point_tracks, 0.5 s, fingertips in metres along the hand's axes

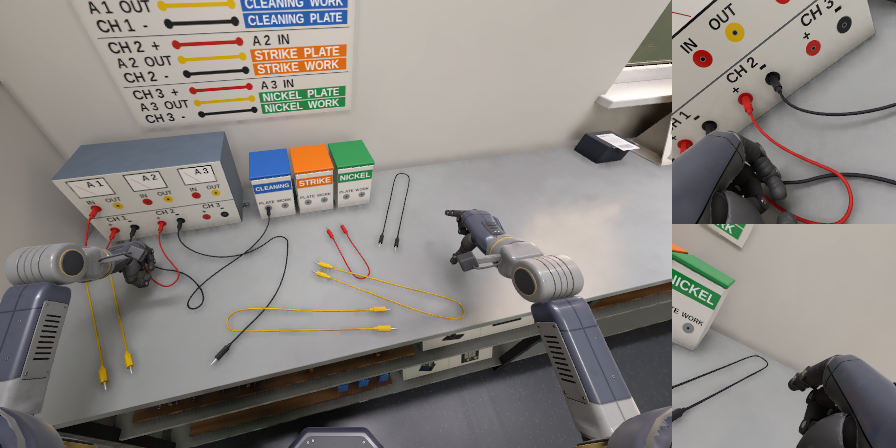R 276 27 635, -15 26 95, 0 -96 27, 72, tips 15 -12 123, 16 105 124, 6 44 74, -10 40 66, -21 39 60. L -449 124 647, 5 69 73, 22 70 -68, 4, tips 18 -33 106, 19 -61 108, 7 -43 74, -10 -40 66, -22 -39 60. Base. Head 0 46. Camera 583, 0 -70 -72
0: (485.4, 220.8, 0.521)
1: (453.0, 253.7, 0.623)
2: (448.6, 216.1, 0.647)
3 thumb: (0.015, -0.012, 0.123)
4 index: (0.016, 0.105, 0.124)
5 middle: (0.006, 0.044, 0.074)
6 ring: (-0.010, 0.040, 0.066)
7 little: (-0.021, 0.039, 0.060)
10: (117.9, 242.9, 0.559)
11: (148.4, 278.3, 0.639)
12: (150.9, 270.2, 0.655)
13 thumb: (0.018, -0.033, 0.106)
14 index: (0.019, -0.061, 0.108)
15 middle: (0.007, -0.043, 0.074)
16 ring: (-0.010, -0.040, 0.066)
17 little: (-0.022, -0.039, 0.060)
base: (0.000, 0.000, 0.000)
head: (-0.001, 0.799)

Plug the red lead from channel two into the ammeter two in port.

0: (485.3, 220.7, 0.521)
1: (453.0, 253.5, 0.623)
2: (448.6, 216.1, 0.648)
4 index: (0.016, 0.106, 0.124)
5 middle: (0.006, 0.043, 0.075)
6 ring: (-0.009, 0.041, 0.067)
10: (134.0, 247.9, 0.579)
11: (161.9, 281.0, 0.659)
12: (163.6, 274.1, 0.673)
13 thumb: (0.018, -0.037, 0.106)
14 index: (0.020, -0.051, 0.108)
15 middle: (0.007, -0.043, 0.073)
16 ring: (-0.010, -0.040, 0.065)
17 little: (-0.021, -0.039, 0.060)
head: (-0.001, 0.801)
